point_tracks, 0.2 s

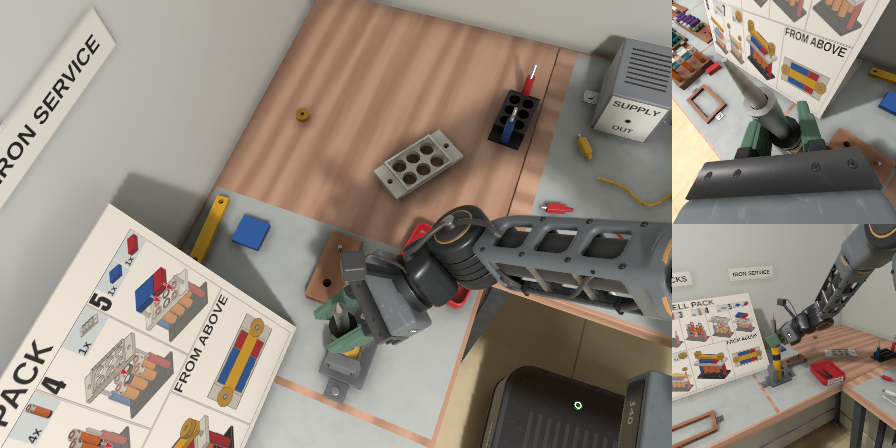R 1 126 663, -78 53 34, -38 -83 41, 33. Camera 828, -8 -41 -91
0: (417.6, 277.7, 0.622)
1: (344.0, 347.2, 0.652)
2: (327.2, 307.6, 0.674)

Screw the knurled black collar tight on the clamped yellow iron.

0: (424.6, 304.4, 0.609)
1: (334.9, 344.5, 0.654)
2: (332.3, 305.9, 0.674)
